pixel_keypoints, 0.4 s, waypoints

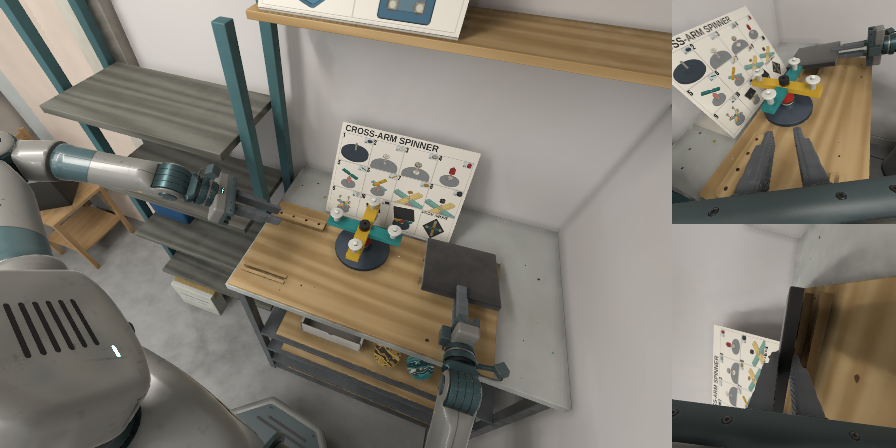R 324 182 853, 29 -60 75, -7 76 64, 16. L -161 -24 874, 81 28 51, 13 77 -63, 28. Camera 851, 2 -64 -77

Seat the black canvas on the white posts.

R627630425618562436616570425 L396464500
